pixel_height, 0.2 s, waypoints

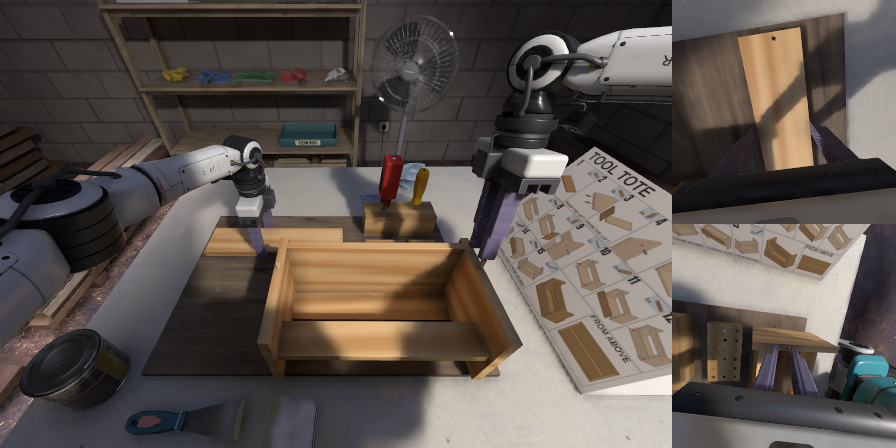R 246 318 287, -1 97 -26, 0 -26 -97, 22. L -191 505 479, 0 100 0, 0 0 100, 90. Base. Head 0 43. Camera 531, 0 68 73, 100 0 0

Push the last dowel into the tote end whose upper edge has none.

R480249204500500499500 L265239026500500500490 B500500500 E501500
